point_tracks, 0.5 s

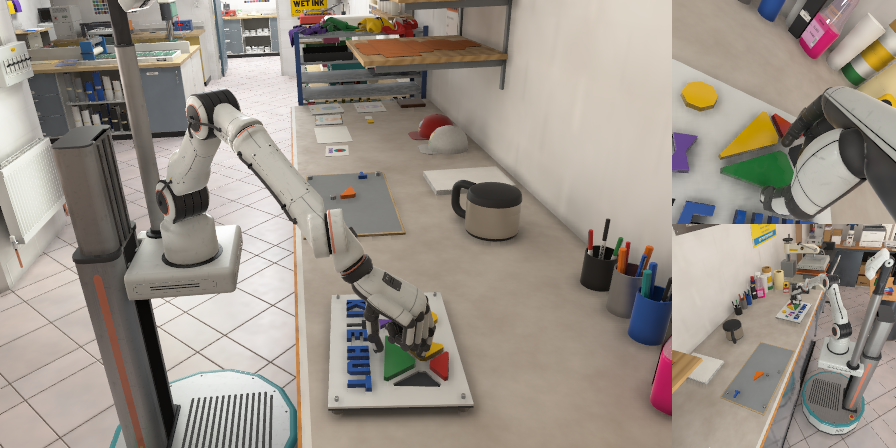R 130 251 1101, 4 90 43, 97 7 -24, 41, tips 22 24 177, 22 110 178, 9 62 105, -14 57 93, -30 56 85. Base. Camera 764, -4 -90 -43
0: (399.5, 296.2, 1.050)
1: (383.8, 344.0, 1.108)
2: (413.6, 347.9, 1.094)
3: (0.022, 0.024, 0.177)
4: (0.022, 0.110, 0.178)
5: (0.009, 0.062, 0.105)
6: (-0.014, 0.057, 0.093)
7: (-0.030, 0.056, 0.085)
base: (0.000, 0.000, 0.000)

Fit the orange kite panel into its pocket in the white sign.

0: (388.2, 258.4, 1.154)
1: (375.5, 306.7, 1.203)
2: (400.6, 304.5, 1.207)
3: (0.022, 0.026, 0.177)
4: (0.022, 0.107, 0.178)
5: (0.009, 0.062, 0.106)
6: (-0.014, 0.057, 0.094)
7: (-0.029, 0.056, 0.085)
base: (0.000, 0.000, -0.001)
